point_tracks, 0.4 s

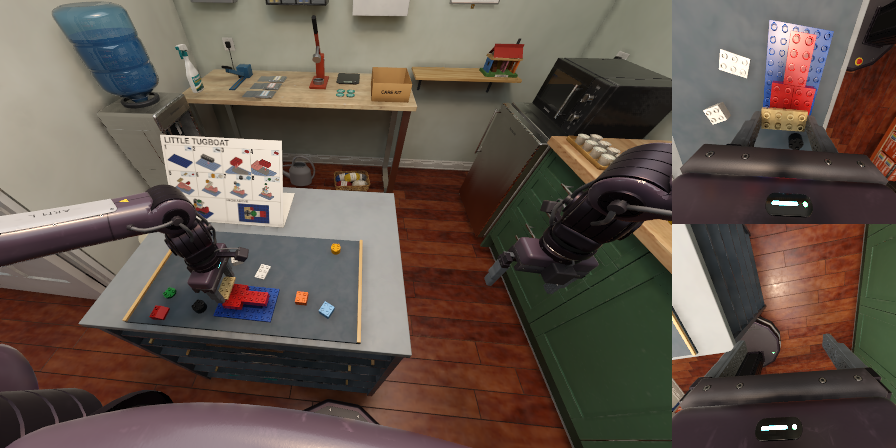R 391 125 511, 0 67 74, 99 12 -11, 110. L -296 165 640, 0 66 75, -5 75 -66, 63. Base. Camera 671, 0 -67 -75
0: (558.0, 248.8, 0.422)
1: (486.9, 277.8, 0.518)
2: (552.3, 286.5, 0.504)
10: (205.8, 260.5, 0.551)
11: (217.9, 300.1, 0.613)
12: (229.0, 271.5, 0.668)
base: (0.000, 0.000, 0.000)

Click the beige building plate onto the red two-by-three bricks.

0: (558.0, 248.6, 0.422)
1: (486.8, 277.7, 0.518)
2: (552.3, 286.3, 0.504)
10: (210.6, 264.8, 0.546)
11: (222.4, 302.5, 0.612)
12: (233.4, 276.9, 0.660)
